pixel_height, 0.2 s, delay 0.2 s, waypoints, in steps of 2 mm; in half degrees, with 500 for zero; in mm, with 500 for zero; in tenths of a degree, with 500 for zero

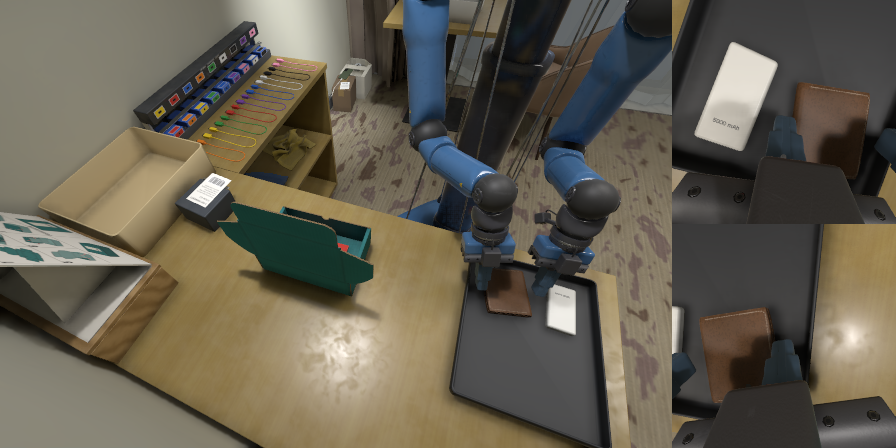R 280 678 304, 4 91 -42, -99 10 11, 0. L 402 680 286, -16 91 -39, -98 -10 19, 0. Base. Camera 1543, -6 81 58, 100 8 0

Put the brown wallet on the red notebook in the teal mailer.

R477285421500500500500 L535291421500501500501 B500500500
